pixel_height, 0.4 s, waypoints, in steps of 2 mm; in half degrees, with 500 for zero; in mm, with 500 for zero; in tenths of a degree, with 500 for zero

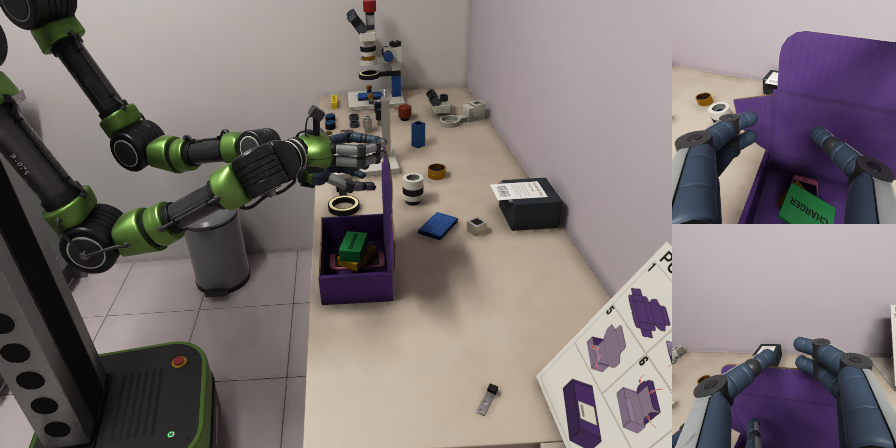R 43 418 933, 98 8 21, 21 1 -98, 20, tips 0 -18 144, 12 19 146, -12 20 146. L 19 536 1028, 93 34 16, 17 0 -98, 59, tips 0 39 145, 12 -37 147, -12 -37 147. Base. Camera 1482, -4 53 84, 100 8 0

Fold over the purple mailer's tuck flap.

R384152521500500500493t500499501i500499501m500499501 L377174475500499502501t500499500i500500500m500500500 B500500500
